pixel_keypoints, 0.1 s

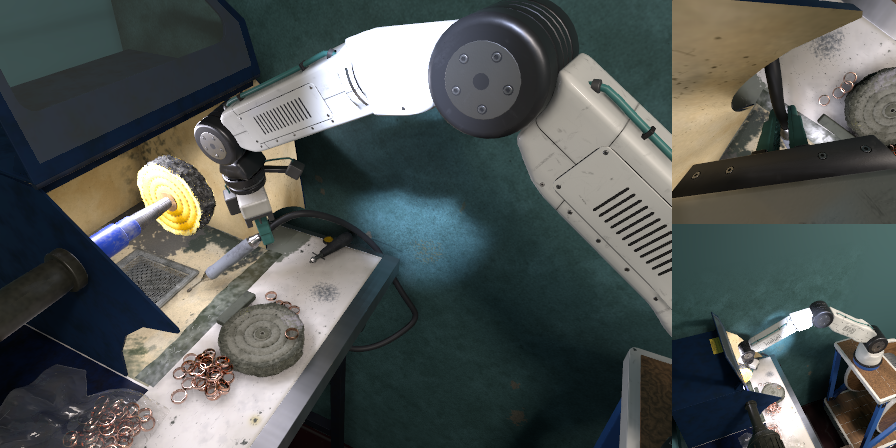R -128 19 900, 16 72 68, 30 62 -72, 12. Camera 629, 0 -82 -58

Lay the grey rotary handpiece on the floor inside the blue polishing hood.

R415430492428503486430514495
